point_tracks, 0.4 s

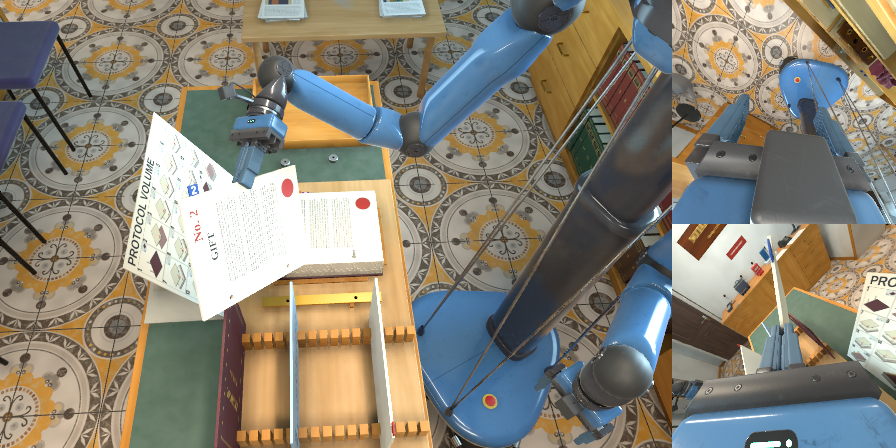R -168 -79 908, -24 93 -28, -82 -4 56, 5. L 410 337 907, -1 56 83, -48 -73 49, 94. Base. Camera 1105, 1 -56 -83
0: (261.0, 121.5, 0.942)
1: (247.3, 179.3, 0.901)
2: (237.5, 179.4, 0.915)
10: (590.3, 390.7, 0.808)
11: (540.4, 381.4, 0.935)
12: (584.5, 439.0, 0.880)
base: (0.000, 0.000, 0.000)

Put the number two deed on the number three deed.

0: (280.4, 112.0, 1.020)
1: (260.6, 160.6, 0.970)
2: (255.0, 162.1, 0.985)
10: (590.6, 390.8, 0.808)
11: (540.6, 381.5, 0.935)
12: (584.7, 439.1, 0.879)
